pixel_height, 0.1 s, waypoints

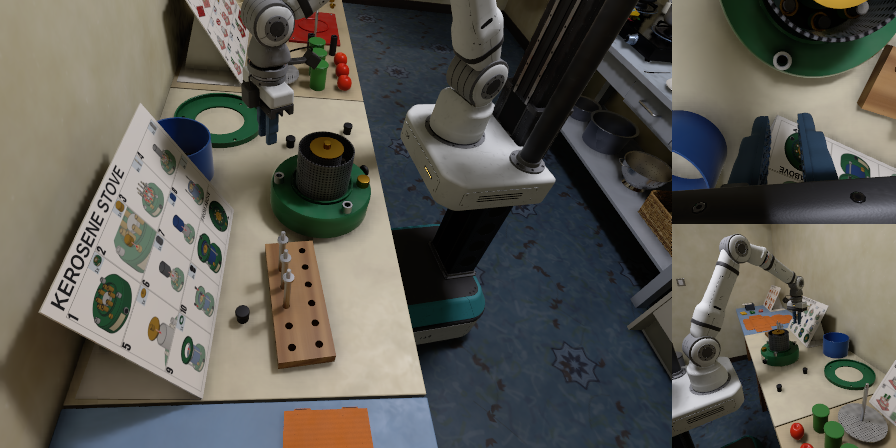R -69 520 702, 1 100 0, 56 -1 -83, 20. Base. Camera 722, 9 73 67, 99 -13 0

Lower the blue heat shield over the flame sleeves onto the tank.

R222126192500479501500
